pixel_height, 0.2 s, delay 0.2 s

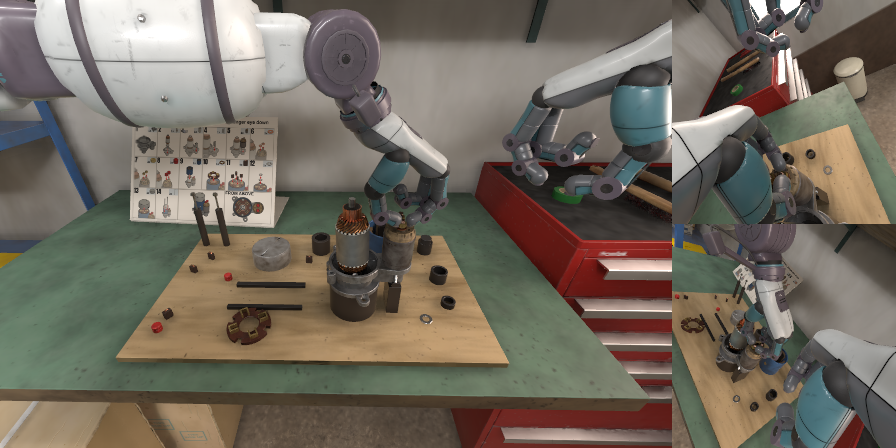R 248 139 308, 0 100 0, -52 0 86, 7, tips 24 39 134, 26 78 136, 9 54 93. L 101 238 393, -7 100 1, -95 -7 -29, 0, tips 24 -44 133, 27 -73 135, 8 -54 93. Base. Camera 436, 0 52 86, 100 0 0

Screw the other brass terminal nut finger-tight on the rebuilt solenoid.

R554187297t500500500i500500500m500500500 L402225196494578501500t501494497i501506498m500500493 B500500500
